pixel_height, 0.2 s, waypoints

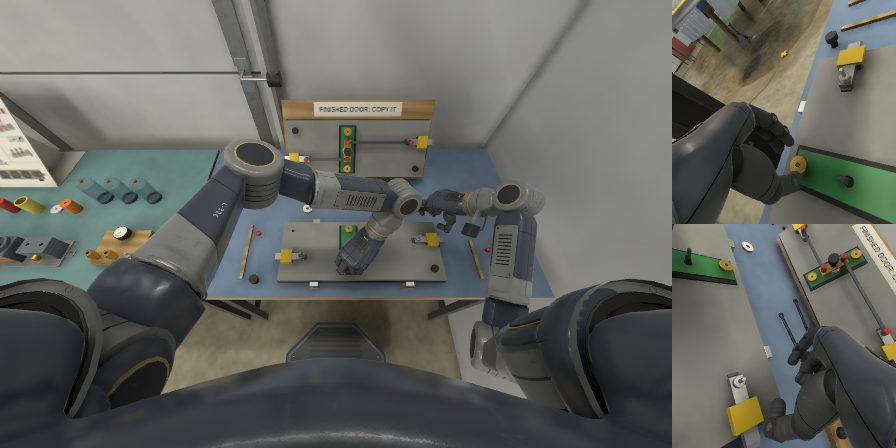R 277 582 341, 0 100 0, -70 0 71, 27, tips 16 18 107, 16 76 107, 7 44 74, -10 40 66, -21 39 59. L 39 602 224, -4 100 -2, 74 4 67, 30, tips 15 -24 124, 24 -69 125, 6 -69 126, -10 -41 65, -22 -40 59. Base. Head 0 60. Camera 691, 0 87 50, 100 0 0

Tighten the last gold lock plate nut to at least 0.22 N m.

R429220109500500500499t499500499i500500500m500500500r500500500l500500500 L349260092500500500500t500500500i500500500m500500500r500501501l501501501 B500500500 E500499
